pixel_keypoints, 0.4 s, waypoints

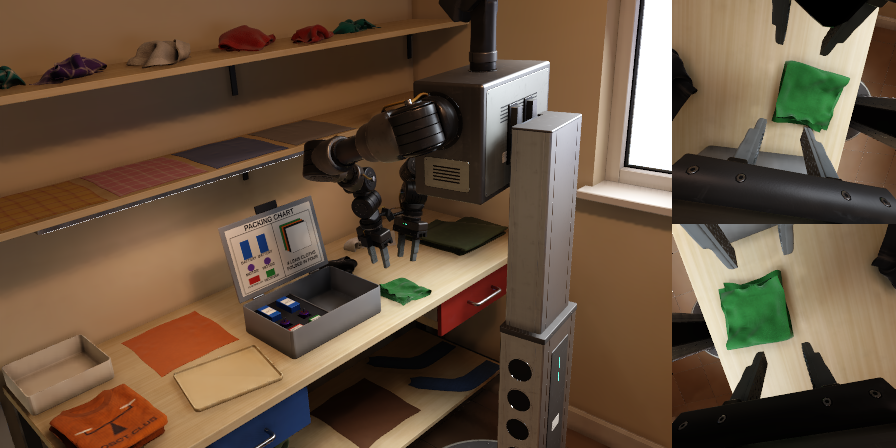R 231 102 2087, -9 97 21, -64 -22 74, 47. L 140 118 2013, 23 86 45, 63 22 -74, 46. Base. Camera 1746, -7 -93 -36

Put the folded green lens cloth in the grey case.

R569514503573571502559563503 L539530514553582514539574514 B500500500
